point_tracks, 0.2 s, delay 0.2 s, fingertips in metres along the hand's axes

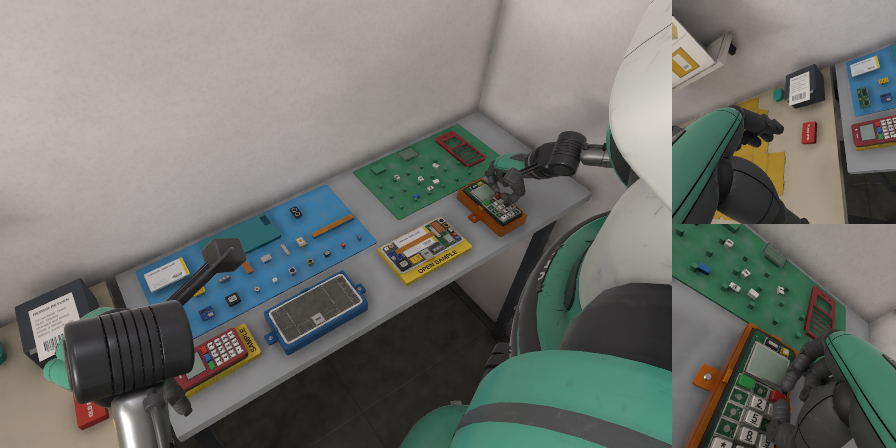R 366 -64 1076, 4 65 76, -44 -67 60, 2, tips 18 34 106, 19 58 108, 7 44 67, -10 42 60, -22 40 54. L -202 156 500, 3 66 75, 83 40 -39, 96, tips 15 12 123, 21 -106 124, 4 -106 125, -12 -107 122, -28 -104 102. Base. Camera 812, -3 -66 -75
0: (511.7, 153.4, 0.985)
1: (502.3, 197.7, 1.069)
2: (495.8, 191.4, 1.082)
3 thumb: (0.018, 0.034, 0.106)
4 index: (0.019, 0.058, 0.108)
5 middle: (0.007, 0.044, 0.067)
6 ring: (-0.010, 0.042, 0.060)
7 little: (-0.022, 0.040, 0.054)
10: (92.6, 313.5, 0.410)
11: (180.0, 403.6, 0.478)
12: (104.3, 345.3, 0.523)
13 thumb: (0.015, 0.012, 0.123)
14 index: (0.021, -0.106, 0.124)
15 middle: (0.004, -0.106, 0.125)
16 ring: (-0.012, -0.107, 0.122)
17 little: (-0.028, -0.104, 0.102)
base: (0.000, 0.000, 0.000)

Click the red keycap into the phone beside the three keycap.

0: (512.4, 150.8, 0.980)
1: (502.3, 195.2, 1.064)
2: (497.0, 189.4, 1.077)
3 thumb: (0.018, 0.039, 0.107)
4 index: (0.019, 0.054, 0.108)
5 middle: (0.007, 0.044, 0.075)
6 ring: (-0.010, 0.040, 0.066)
7 little: (-0.021, 0.039, 0.059)
10: (92.6, 313.5, 0.410)
11: (180.0, 403.5, 0.478)
12: (104.3, 345.3, 0.523)
